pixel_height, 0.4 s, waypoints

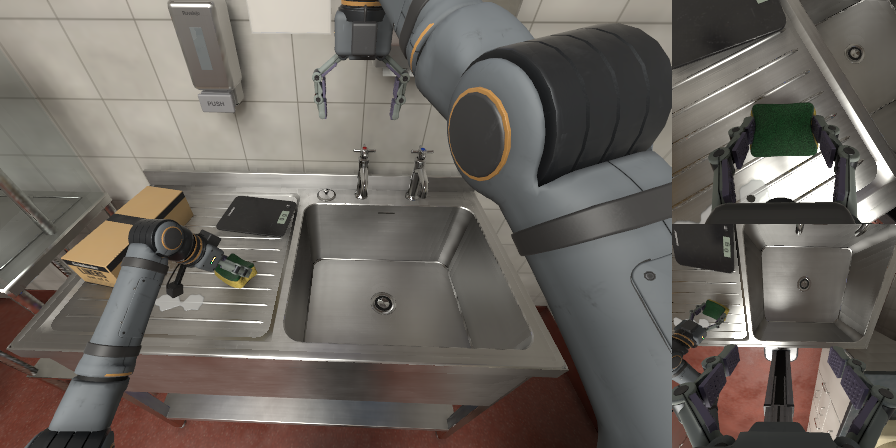R 38 194 467, 0 100 0, 100 0 -3, 106. L -256 559 437, 27 87 41, 86 -3 -51, 72. Camera 895, 0 69 73, 100 0 0

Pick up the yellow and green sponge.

R357116701500500500501 L207270336494465504499
